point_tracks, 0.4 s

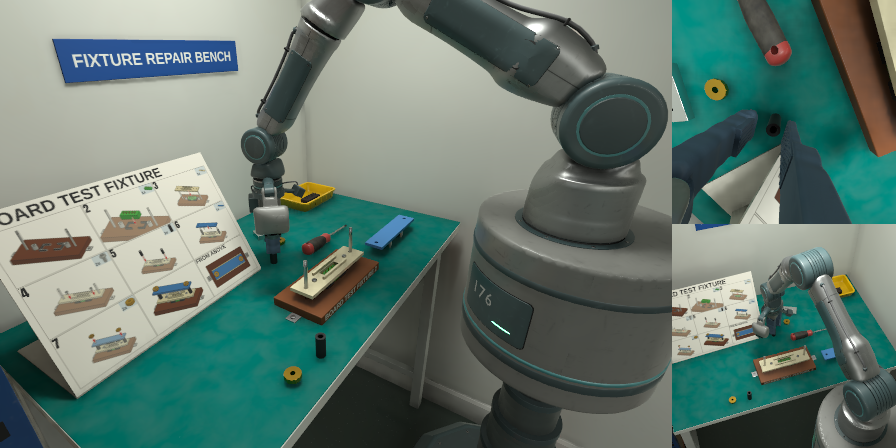R -150 56 892, 0 90 43, 20 42 -89, 34. Base. Camera 483, 0 -90 -43
0: (268.3, 199.4, 0.840)
1: (271.6, 241.1, 0.916)
2: (272.8, 251.9, 0.868)
base: (0.000, 0.000, 0.000)

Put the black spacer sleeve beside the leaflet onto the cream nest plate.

0: (269.6, 209.2, 0.854)
1: (272.6, 249.4, 0.929)
2: (273.8, 260.6, 0.881)
